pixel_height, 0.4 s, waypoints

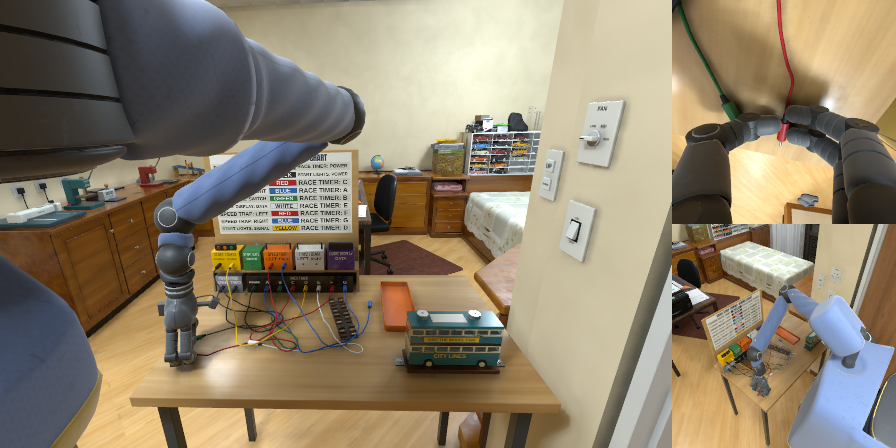R -387 550 640, -6 100 -2, 20 -1 -98, 5, tips 0 -15 159, 15 11 160, -15 14 161. Base. Camera 556, -1 31 95, 100 2 0

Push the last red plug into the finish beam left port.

R186354006500500500496t500503498i500497498m500496498 B500500500
